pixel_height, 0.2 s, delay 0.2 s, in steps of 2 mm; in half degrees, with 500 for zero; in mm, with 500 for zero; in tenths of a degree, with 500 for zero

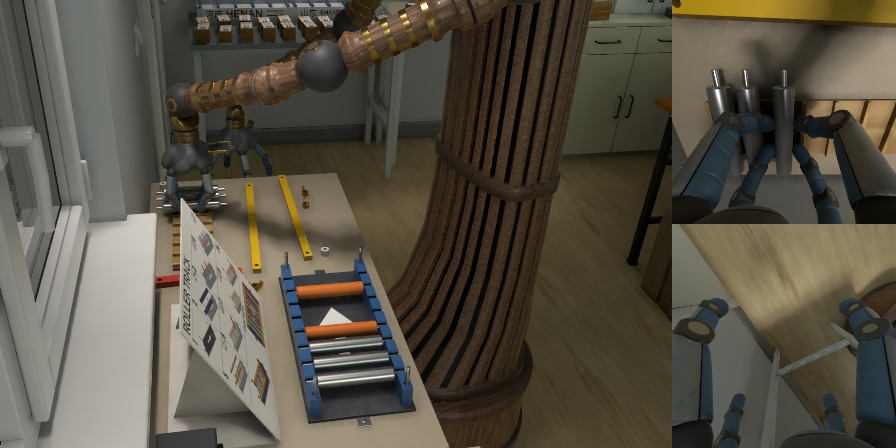R -286 1097 2116, 0 100 0, 44 0 -90, 195, tips 0 -110 179, 109 0 179, 0 109 179, -109 0 179. L -349 938 1658, 0 100 0, 82 0 -57, 43, tips 0 32 179, 31 0 179, 0 -31 178, -31 0 179. Base. Camera 1753, 2 51 86, 100 -3 0

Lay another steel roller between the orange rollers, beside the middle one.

R237176328500500500500i500500500m500500500r500500500 L190201407500500500498t500497500i497500500m500499501r504500500 B500500500
